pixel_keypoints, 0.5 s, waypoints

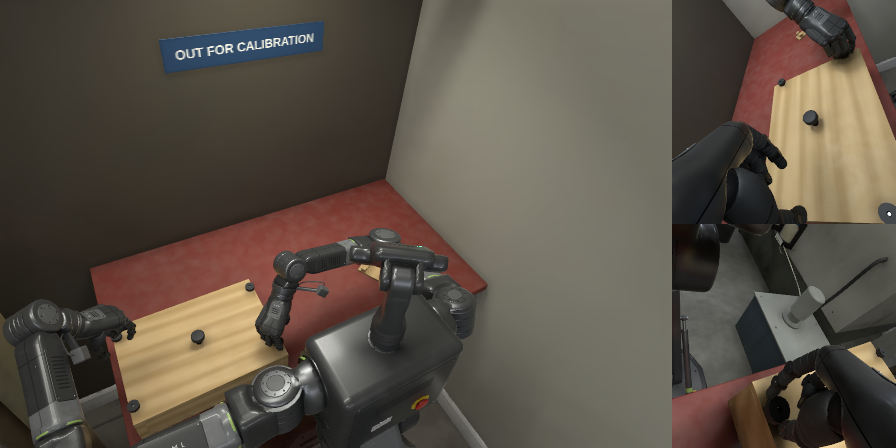R -158 320 1184, -8 72 69, -35 63 -69, 3, tips 1 34 124, 30 59 125, 7 44 69, -10 41 62, -21 41 56. L -496 275 985, -9 72 69, -59 52 -62, 28, tips 15 -17 124, 15 -77 126, 7 -43 74, -10 -40 66, -22 -39 60. Base. Camera 2026, 9 -71 -69

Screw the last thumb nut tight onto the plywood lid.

R441636500442670498441676502t515507498i490491497m500500500r500500500l500500500 L268633500272691498293665502t500500500i500500500m500500500r500500500l500500500 B500500500
